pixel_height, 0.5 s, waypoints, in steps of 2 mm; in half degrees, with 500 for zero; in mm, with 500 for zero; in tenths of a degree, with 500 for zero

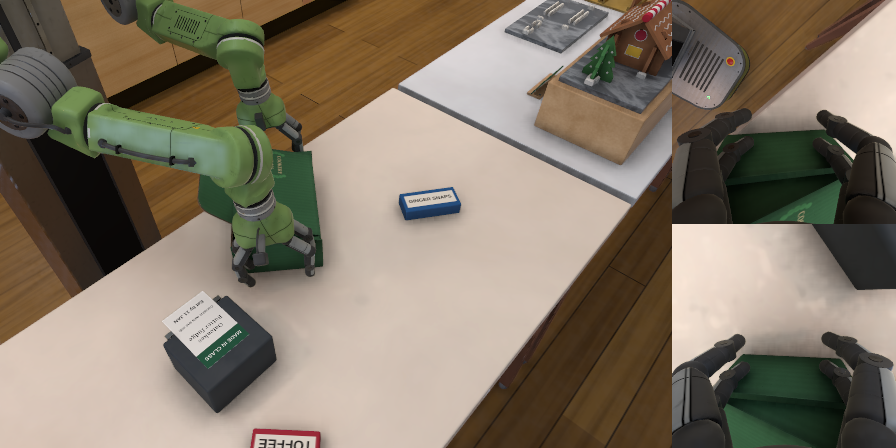R -102 704 540, 13 99 1, -99 13 -10, 85, tips 19 -51 146, 18 50 147, -18 51 147, -18 -51 147. L -133 704 830, 14 99 2, 99 -14 10, 72, tips 19 44 146, 18 -44 146, -18 -44 147, -18 44 146. Base. Camera 1570, -1 74 67, 100 1 0

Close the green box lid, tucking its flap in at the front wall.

R264276433500530500501i500500500m500500500r500500500 L298163433500529501499t500499500i500499500m500500500r500500500 B500500500
